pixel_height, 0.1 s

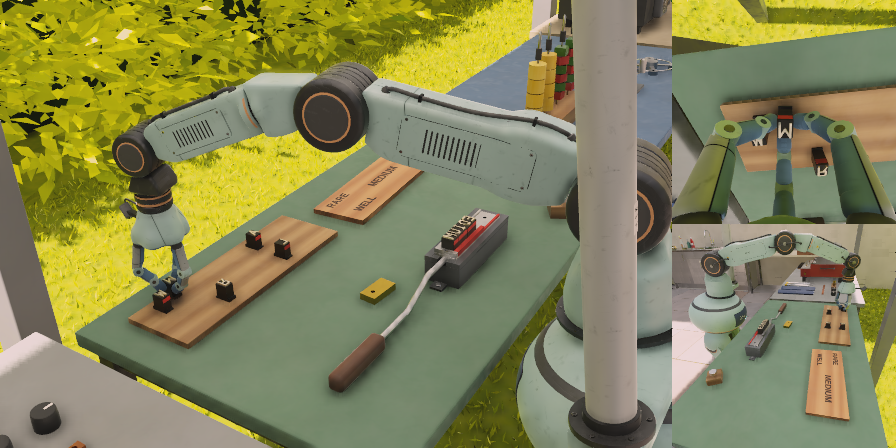R -321 702 1109, 1 100 1, 94 -1 33, 16, tips 0 -15 146, 15 10 146, -12 7 145. Base. Camera 745, -3 48 88, 100 5 0

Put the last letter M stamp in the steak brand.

R170264077500496501485t500510495i488491493m511494493 B500500500
